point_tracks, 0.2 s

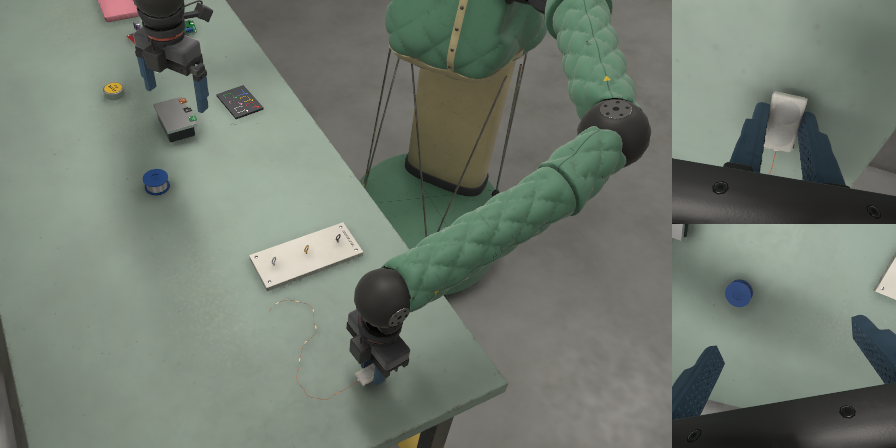R -293 -239 1272, -3 67 74, 87 39 -32, 110. L 64 250 1190, -3 67 74, 55 63 -55, 26. Camera 1876, 3 -67 -74
0: (165.1, 35.7, 1.183)
1: (147.5, 81.3, 1.293)
2: (203.6, 104.5, 1.251)
10: (377.9, 329.7, 1.101)
11: (380.2, 378.8, 1.177)
12: (364.6, 358.7, 1.202)

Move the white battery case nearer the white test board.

0: (165.1, 35.5, 1.183)
1: (147.5, 81.2, 1.292)
2: (203.7, 104.4, 1.251)
10: (388.6, 337.4, 1.096)
11: (386.9, 386.1, 1.172)
12: (377.7, 366.4, 1.197)
